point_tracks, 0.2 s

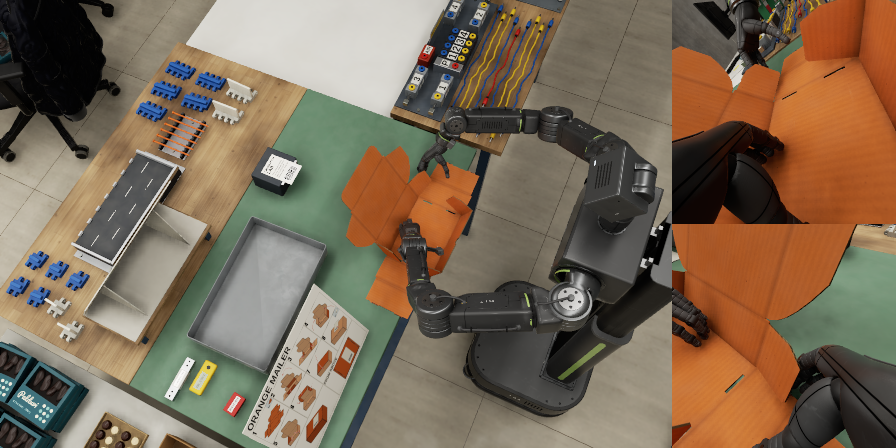R 323 -156 2037, 26 86 43, -90 5 43, 67, tips 13 0 105, 17 79 105, 3 79 105, -11 80 102, -23 80 90. L 247 52 1987, 8 39 92, 3 92 -39, 81, tips 14 12 103, 18 -89 104, 2 -93 104, -11 -90 102, -23 -88 86. Base. Camera 1853, -8 -42 -91
0: (427.2, 141.2, 1.985)
1: (447.4, 174.0, 2.018)
2: (421.5, 176.3, 2.055)
3: (0.013, 0.000, 0.105)
4: (0.017, 0.079, 0.105)
5: (0.003, 0.079, 0.105)
6: (-0.011, 0.080, 0.102)
7: (-0.023, 0.080, 0.090)
10: (414.2, 224.7, 1.877)
11: (413.9, 254.2, 1.967)
12: (411.5, 224.7, 2.006)
13: (0.014, 0.012, 0.103)
14: (0.018, -0.089, 0.104)
15: (0.002, -0.093, 0.104)
16: (-0.011, -0.090, 0.102)
17: (-0.023, -0.088, 0.086)
base: (0.000, 0.000, 0.000)

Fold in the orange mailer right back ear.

0: (438.3, 147.1, 1.961)
1: (451.5, 182.5, 2.006)
2: (425.4, 179.7, 2.038)
4: (0.018, 0.078, 0.106)
6: (-0.010, 0.079, 0.102)
10: (414.2, 225.9, 1.885)
11: (414.2, 254.6, 1.976)
12: (411.8, 227.1, 2.014)
13: (0.016, 0.005, 0.104)
15: (0.002, -0.089, 0.106)
17: (-0.023, -0.088, 0.085)
